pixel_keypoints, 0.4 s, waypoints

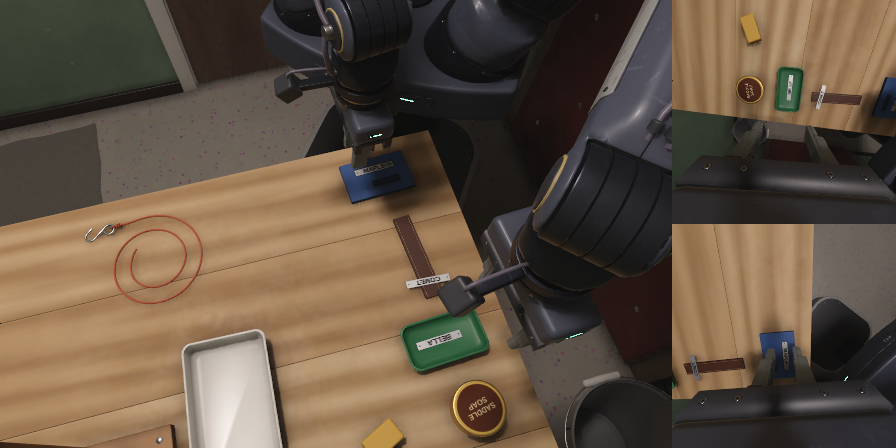R 27 -103 698, -2 44 90, -29 -86 42, 24. L 175 86 522, 2 43 90, -30 -86 41, 60. Camera 658, -2 -43 -90

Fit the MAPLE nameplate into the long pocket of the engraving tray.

R514260420519398420500325445
